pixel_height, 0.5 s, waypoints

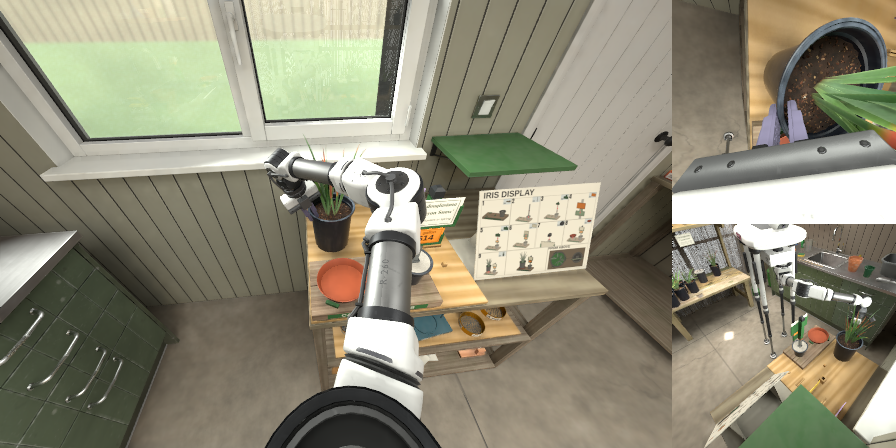R -79 514 614, 32 93 16, 83 -36 43, 12. Base. Head 9 42. Camera 682, 0 67 74, 100 0 0

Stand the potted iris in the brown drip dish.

R316210180496501509488
